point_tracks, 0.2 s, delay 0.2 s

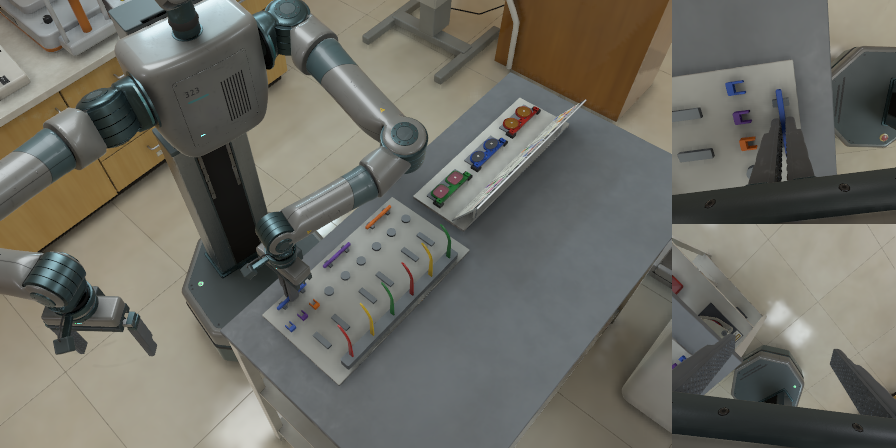R -420 235 1159, 7 57 82, -100 -1 9, 128. L -108 168 1469, 6 58 81, -72 -54 43, 6. Base. Camera 1316, -7 -58 -81
0: (90.0, 317.8, 1.061)
1: (152.6, 347.1, 1.152)
2: (78.1, 344.8, 1.166)
10: (284.1, 266.6, 1.371)
11: (286.7, 289.2, 1.474)
12: (294.3, 295.6, 1.463)
base: (0.000, 0.000, 0.000)

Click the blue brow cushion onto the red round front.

0: (89.8, 318.0, 1.061)
1: (152.5, 347.1, 1.152)
2: (78.0, 344.9, 1.166)
10: (299.7, 246.7, 1.361)
11: (302.2, 271.5, 1.463)
12: (308.0, 276.3, 1.455)
